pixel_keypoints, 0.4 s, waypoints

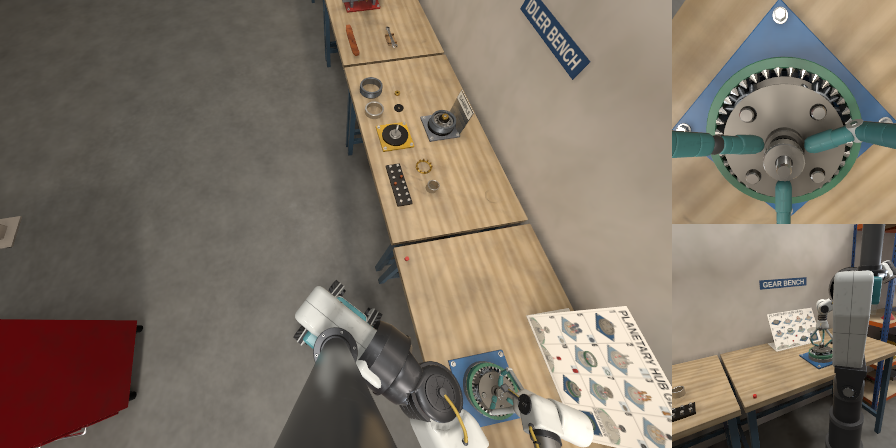R 574 601 890, 0 37 93, 92 -37 14, 41, tips 0 -27 168, 23 14 167, -24 13 167. Base. Camera 1123, 0 -37 -93

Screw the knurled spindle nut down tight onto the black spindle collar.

R681764500658761495658737505t500502500i499500500m501500500 B500500500
